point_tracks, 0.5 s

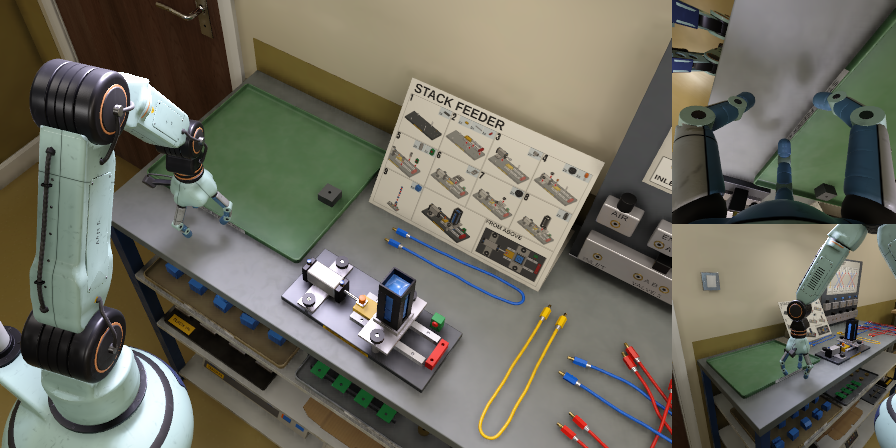R -291 -13 1459, 1 59 80, 57 -66 49, 74, tips 0 -45 147, 39 23 146, -39 23 147. Base. Camera 2104, -1 -60 -80
0: (191.1, 181.4, 1.363)
1: (186.2, 231.6, 1.436)
2: (215.2, 202.9, 1.482)
3: (0.000, -0.045, 0.147)
4: (0.039, 0.023, 0.146)
5: (-0.039, 0.023, 0.147)
base: (0.000, 0.000, 0.000)

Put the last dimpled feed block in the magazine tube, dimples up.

0: (186.6, 163.6, 1.321)
1: (173.9, 220.6, 1.388)
2: (219.1, 183.4, 1.447)
3: (0.000, -0.063, 0.147)
4: (0.055, 0.032, 0.146)
5: (-0.054, 0.032, 0.147)
